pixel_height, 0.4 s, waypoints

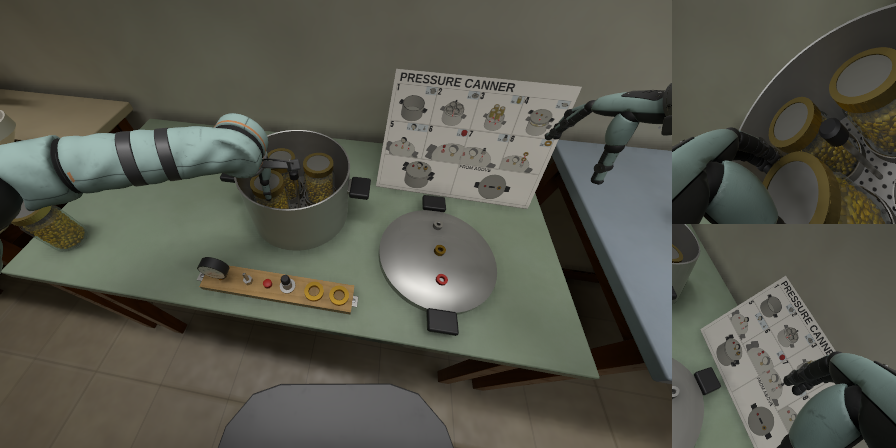R 360 266 316, 0 100 0, -17 0 99, 81, tips 13 -10 103, 18 89 104, 3 90 105. L -154 429 413, 0 100 0, 23 0 -97, 66, tips 13 -1 104, 18 -79 105, 4 -79 105. Base. Head 0 45. Camera 578, 0 82 57, 100 0 0

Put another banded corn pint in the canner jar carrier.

R574153312 L267184142500500500485t502471498i499520500m500511499 B500500500
